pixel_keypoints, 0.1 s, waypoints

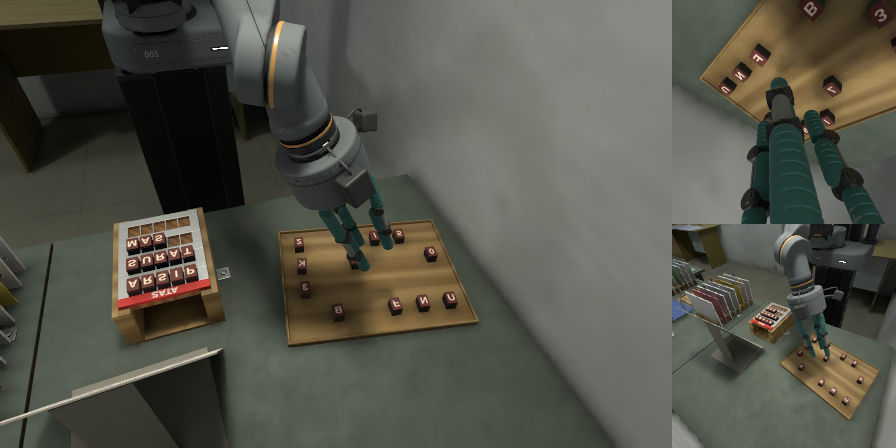R 47 33 595, 37 62 69, -92 33 19, 38. Camera 562, 5 -70 -71

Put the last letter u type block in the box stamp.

R571480534612551520574567526
